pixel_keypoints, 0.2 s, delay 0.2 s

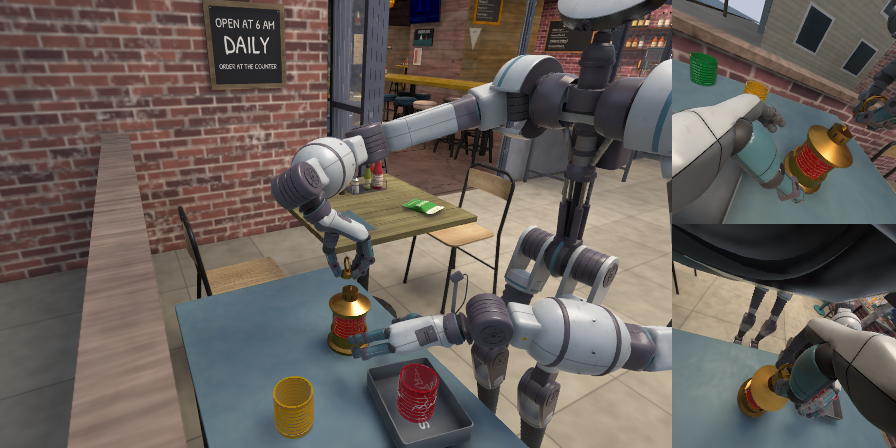R 26 111 953, -2 92 40, 99 -4 12, 18, tips 21 38 153, 33 75 155, 9 77 154. L 97 255 915, -51 24 83, 79 -24 56, 112, tips 21 8 153, 34 -124 155, 9 -124 155. Camera 694, 2 -91 -41

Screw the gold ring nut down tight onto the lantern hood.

R516501485509570486518569486t501512497i499493498m500494498 L575661501561644503518680498i500500500m500500500
